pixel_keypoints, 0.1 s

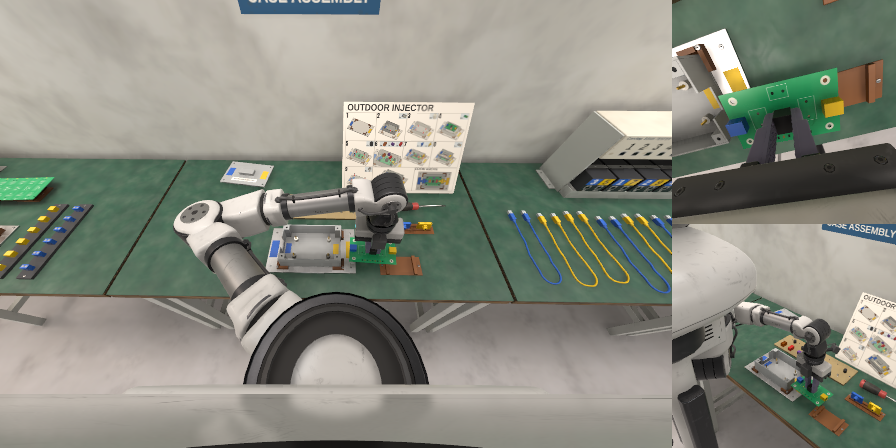R 103 68 623, 0 57 82, 100 6 -5, 19. Base. Head 0 55. Camera 630, 0 -57 -82

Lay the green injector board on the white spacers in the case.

R521491501512528500522529501 B500500500 E500500
